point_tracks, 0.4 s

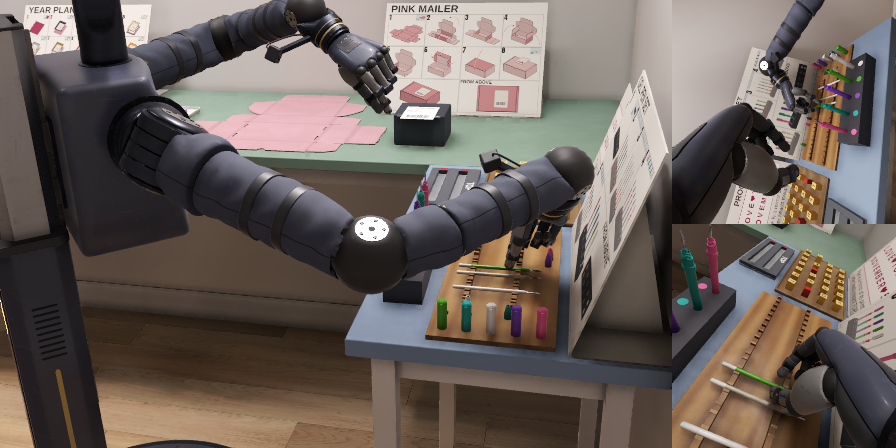R 275 52 1309, -25 85 46, 26 -39 88, 5, tips 15 33 125, 16 61 125, 6 44 74, -10 40 66, -21 39 60. L 79 -204 1448, 52 78 33, -40 -12 91, 9, tips 15 -30 124, 15 -63 125, 6 -44 74, -10 -40 66, -21 -39 60. Base. Camera 615, -5 -92 -39
0: (538.4, 189.1, 1.255)
1: (509.8, 259.4, 1.298)
2: (511.1, 252.6, 1.320)
3: (0.015, 0.033, 0.125)
4: (0.016, 0.061, 0.125)
5: (0.006, 0.044, 0.074)
6: (-0.010, 0.040, 0.066)
7: (-0.021, 0.039, 0.060)
10: (344.5, 46.1, 1.409)
11: (376.8, 105.5, 1.462)
12: (384.4, 105.3, 1.435)
13: (0.015, -0.030, 0.124)
14: (0.015, -0.063, 0.125)
15: (0.006, -0.044, 0.074)
16: (-0.010, -0.040, 0.066)
17: (-0.021, -0.039, 0.060)
base: (0.000, 0.000, 0.000)

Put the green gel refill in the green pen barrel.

0: (538.2, 198.1, 1.259)
1: (509.8, 267.8, 1.303)
2: (511.1, 261.0, 1.325)
4: (0.015, 0.062, 0.125)
6: (-0.010, 0.040, 0.065)
10: (344.7, 46.2, 1.409)
11: (377.0, 105.6, 1.461)
12: (384.5, 105.4, 1.435)
13: (0.015, -0.029, 0.124)
14: (0.015, -0.064, 0.125)
16: (-0.010, -0.040, 0.065)
17: (-0.021, -0.039, 0.059)
